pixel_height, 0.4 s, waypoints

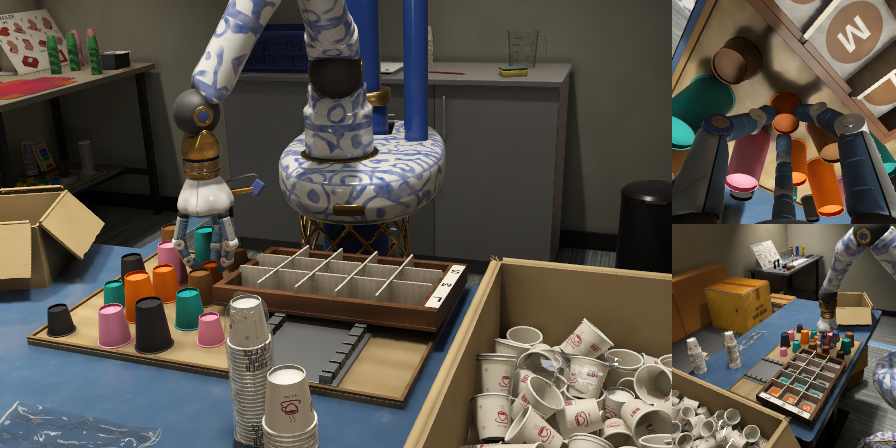R -229 491 1191, 0 100 0, -14 0 -99, 26, tips 0 -18 147, 18 11 147, -21 12 146. Base. Camera 546, -1 34 94, 100 4 0

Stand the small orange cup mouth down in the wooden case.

R211257059500500500483t500503498i496497497m504498498 B500500500
